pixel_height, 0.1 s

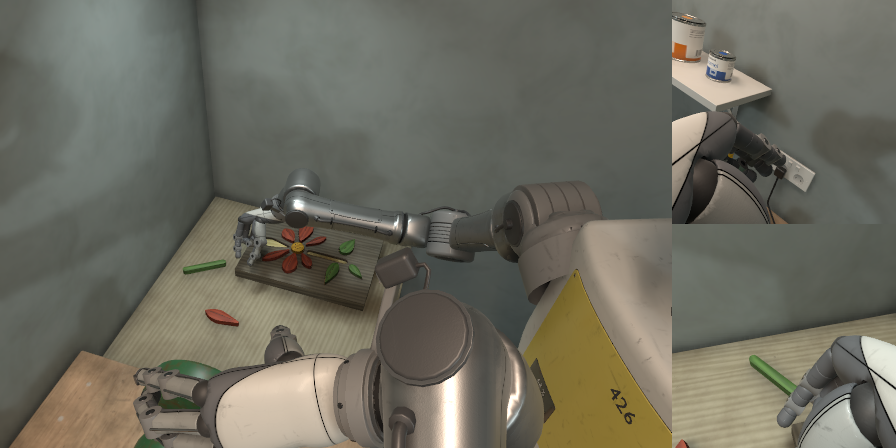R -139 932 846, -21 83 -51, -68 25 69, 17, tips 15 27 134, 16 74 136, 7 46 80, -11 43 71. L -69 410 251, -43 60 67, 84 0 54, 104, tips 9 10 133, 25 -112 135, 6 -113 135, -11 -113 131. Camera 1039, 6 69 72, 100 -9 0

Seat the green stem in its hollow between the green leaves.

R230253087505530516499t500499500i500500500m500500500r500500500 L217356629500500500500
